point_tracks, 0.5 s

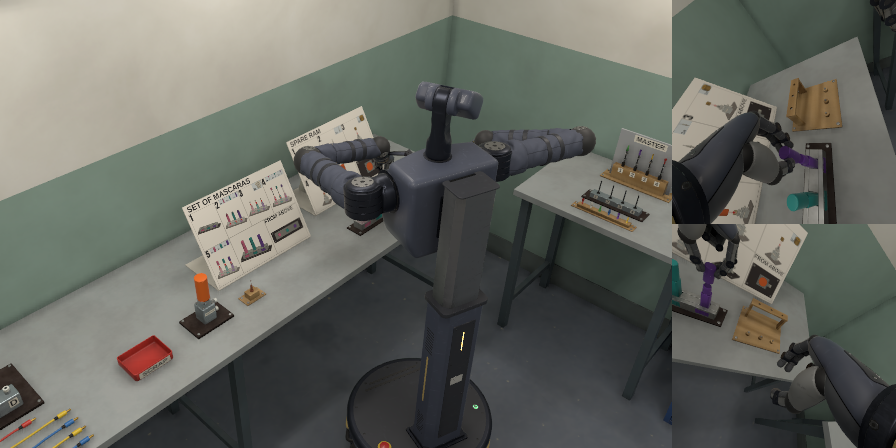R 453 -179 2487, 1 81 59, -45 -53 72, 34, tips 15 23 124, 23 71 126, 6 71 125, -10 40 66, -21 39 60. L 191 -167 2515, 0 81 59, -24 57 -78, 12, tips 15 -33 124, 24 -60 125, 6 -60 125, -10 -43 56, -22 -41 51. Base. Camera 1494, 0 -81 -59
0: (460.7, 146.3, 2.416)
1: (461.5, 178.2, 2.467)
2: (453.1, 171.3, 2.506)
3: (0.015, 0.023, 0.124)
4: (0.023, 0.071, 0.126)
5: (0.006, 0.071, 0.125)
6: (-0.010, 0.040, 0.066)
7: (-0.021, 0.039, 0.060)
10: (387.4, 150.4, 2.444)
11: (385.2, 180.6, 2.502)
12: (386.7, 176.1, 2.527)
13: (0.015, -0.033, 0.124)
14: (0.024, -0.060, 0.125)
15: (0.006, -0.060, 0.125)
16: (-0.010, -0.043, 0.056)
17: (-0.022, -0.041, 0.051)
base: (0.000, 0.000, 0.000)

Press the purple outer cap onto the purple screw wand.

0: (460.7, 146.4, 2.416)
1: (461.6, 178.2, 2.467)
2: (453.2, 171.3, 2.506)
4: (0.023, 0.072, 0.126)
10: (387.1, 153.6, 2.443)
11: (385.8, 182.3, 2.510)
12: (386.8, 179.2, 2.525)
13: (0.018, -0.053, 0.116)
14: (0.022, -0.049, 0.121)
15: (0.005, -0.052, 0.121)
17: (-0.021, -0.041, 0.051)
